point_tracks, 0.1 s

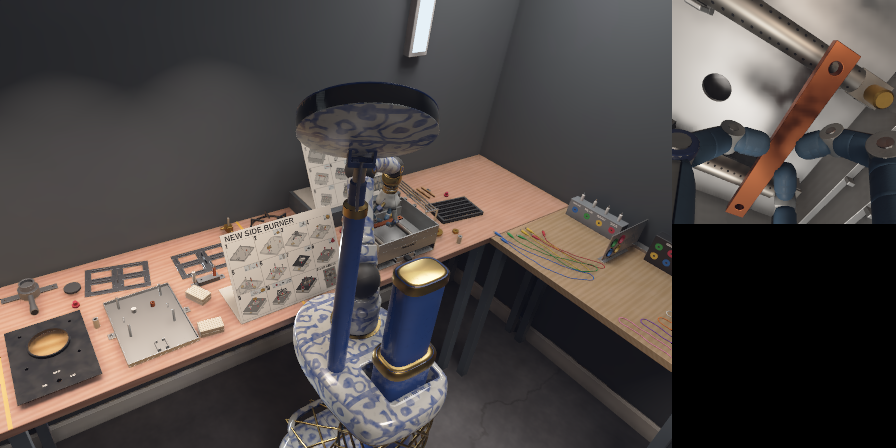R 190 -4 2012, -8 82 57, -56 -51 66, 21, tips 0 -21 132, 15 10 132, -15 10 132. Base. Camera 1202, 8 -82 -57
0: (387.6, 196.0, 1.944)
1: (386.6, 224.6, 1.998)
2: (380.1, 219.2, 2.025)
3: (0.000, -0.021, 0.132)
4: (0.015, 0.010, 0.132)
5: (-0.015, 0.010, 0.132)
base: (0.000, 0.000, 0.000)

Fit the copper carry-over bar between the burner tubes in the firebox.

0: (387.2, 198.0, 1.947)
1: (384.9, 225.4, 2.008)
2: (380.8, 221.9, 2.025)
3: (0.000, -0.018, 0.131)
4: (0.013, 0.008, 0.131)
5: (-0.013, 0.008, 0.131)
